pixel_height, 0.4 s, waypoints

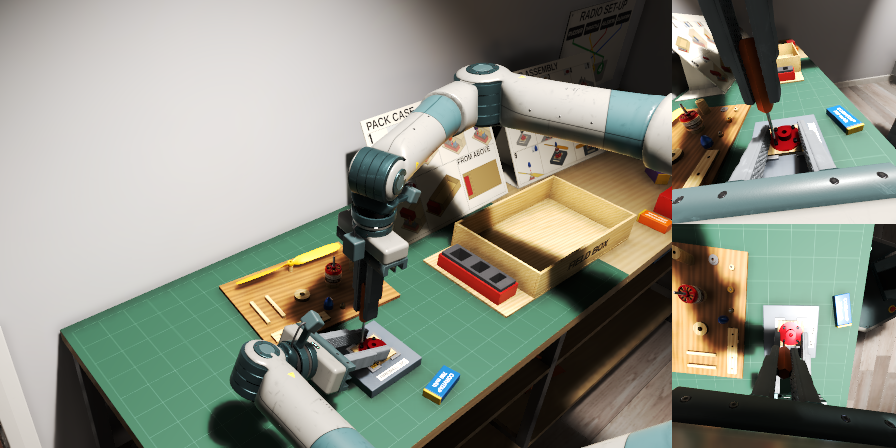R 83 709 809, 1 100 -1, 55 -1 -83, 17. L 99 787 802, 70 37 61, 66 0 -75, 45. Base. Camera 835, 3 56 83, 100 -5 0

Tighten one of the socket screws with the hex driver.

R364309122501512500483 L371343047500500500500 B500500500
